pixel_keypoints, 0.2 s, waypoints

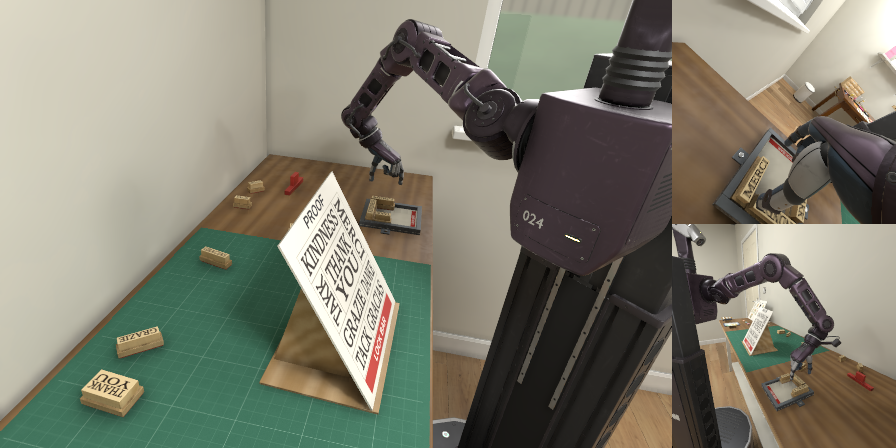R 141 -125 1215, -6 87 48, 98 14 -13, 46, tips 13 -1 105, 12 80 105, 5 37 62, -8 34 56, -18 33 50. Base. Camera 1363, 7 -87 -48

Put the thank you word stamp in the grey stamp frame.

R555361494536422495562427494t500500500i500499500m500500499r500500500l500500500 B500500500
